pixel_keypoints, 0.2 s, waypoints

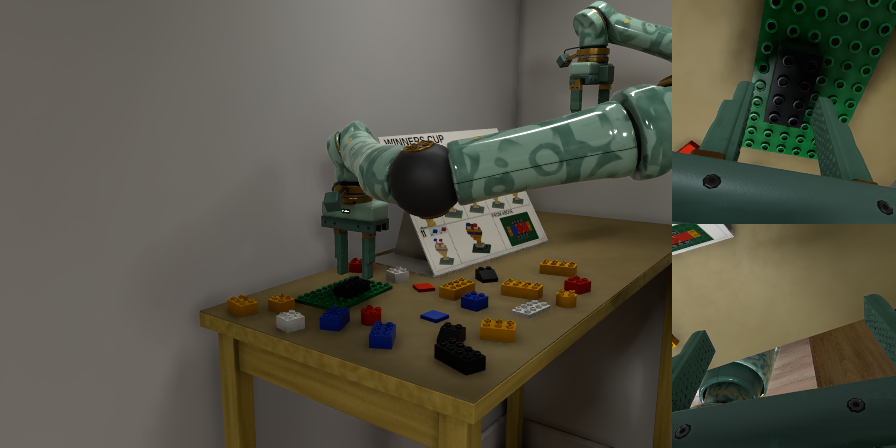R 584 -246 1408, 2 98 19, 76 -14 63, 110. L 33 79 1061, 2 98 19, -78 -11 62, 43. Base. Camera 1134, -2 -98 -19

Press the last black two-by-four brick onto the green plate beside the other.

R753260500 L529457490515556489545563489
